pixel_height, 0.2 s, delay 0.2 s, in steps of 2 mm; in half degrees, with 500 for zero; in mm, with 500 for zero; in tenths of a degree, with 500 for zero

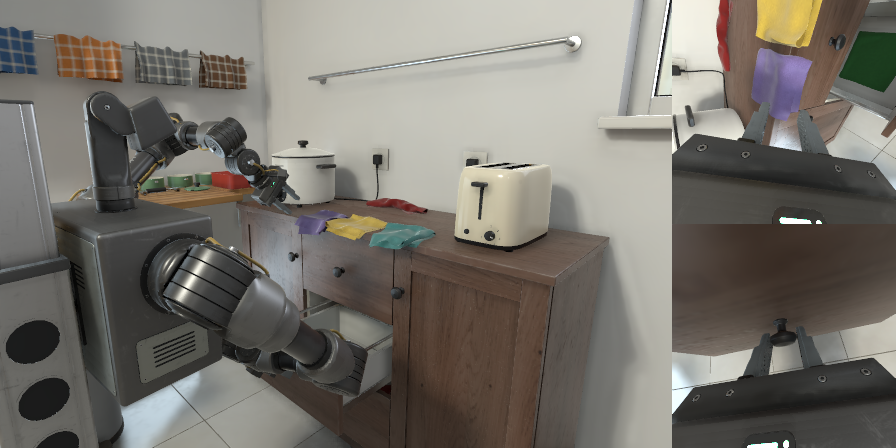R -154 658 1006, 51 70 50, 69 1 -72, 34. L -137 212 1189, 55 65 53, -46 76 -45, 40. Base. Camera 1080, 0 23 97, 100 1 0

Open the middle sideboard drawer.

R280370211499500500466 L290203434 B500500500
